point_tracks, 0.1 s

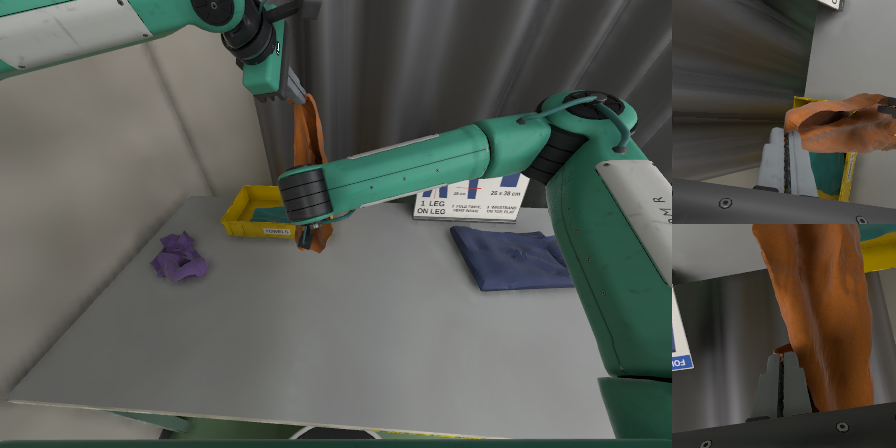R -25 -83 536, 9 -20 98, -100 -4 9, 2. L -71 -245 430, 32 6 95, -7 100 -3, 2. Base. Head 0 42. Camera 630, 0 -74 -67
0: (315.8, 191.0, 0.419)
1: (329.2, 188.2, 0.536)
2: (320.0, 188.0, 0.537)
10: (256.6, 43.1, 0.317)
11: (297.0, 99.9, 0.430)
12: (297.9, 88.4, 0.431)
base: (0.000, 0.000, 0.000)
head: (-0.001, 0.733)

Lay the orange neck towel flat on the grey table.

0: (327.3, 185.8, 0.415)
1: (337.1, 184.9, 0.532)
2: (326.9, 185.4, 0.533)
10: (255.6, 45.1, 0.318)
11: (295.9, 101.1, 0.431)
12: (297.2, 90.8, 0.432)
